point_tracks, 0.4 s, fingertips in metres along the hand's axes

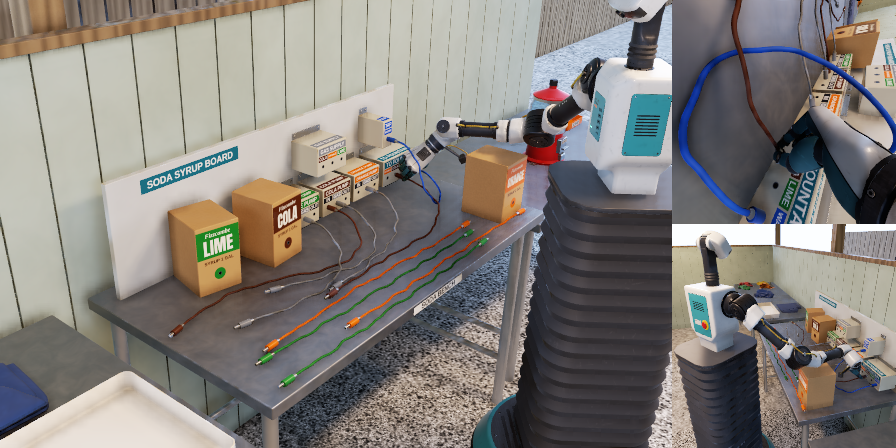R 244 -163 2584, -41 46 79, -63 49 -61, 0, tips 15 35 125, 16 55 127, 6 43 74, -10 40 66, -22 39 59. Base. Camera 1053, 1 -90 -44
0: (423.0, 157.8, 2.489)
1: (407.2, 174.7, 2.590)
2: (403.9, 177.3, 2.578)
3 thumb: (0.015, 0.035, 0.125)
4 index: (0.016, 0.055, 0.127)
5 middle: (0.006, 0.043, 0.074)
6 ring: (-0.010, 0.040, 0.066)
7 little: (-0.022, 0.039, 0.059)
base: (0.000, 0.000, 0.000)

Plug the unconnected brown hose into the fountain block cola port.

0: (422.6, 157.0, 2.489)
1: (406.8, 173.9, 2.590)
2: (403.4, 176.5, 2.578)
3 thumb: (0.016, 0.053, 0.119)
4 index: (0.019, 0.038, 0.119)
5 middle: (0.006, 0.043, 0.070)
6 ring: (-0.010, 0.040, 0.062)
7 little: (-0.020, 0.039, 0.056)
